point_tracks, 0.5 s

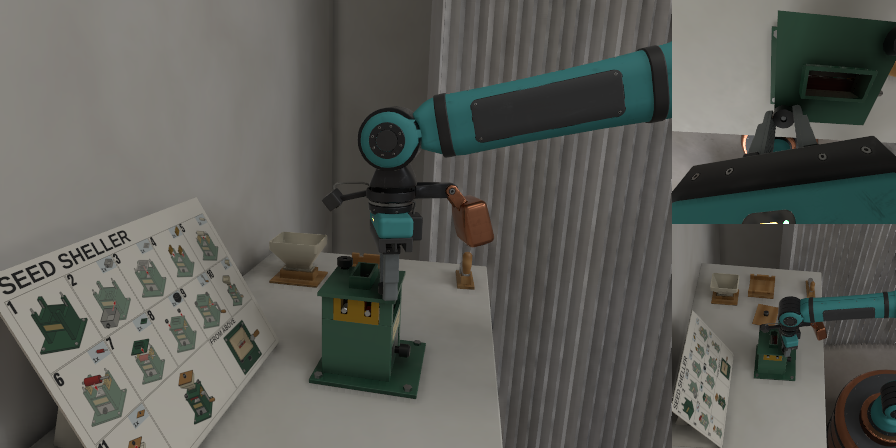R 79 96 756, 0 97 26, -5 -26 97, 25. Camera 446, 1 -97 -25
0: (389.3, 208.9, 0.725)
1: (389.7, 292.3, 0.734)
2: (385.2, 281.0, 0.778)

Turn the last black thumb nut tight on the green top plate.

0: (388.9, 209.0, 0.725)
1: (387.6, 289.2, 0.746)
2: (386.8, 284.2, 0.765)
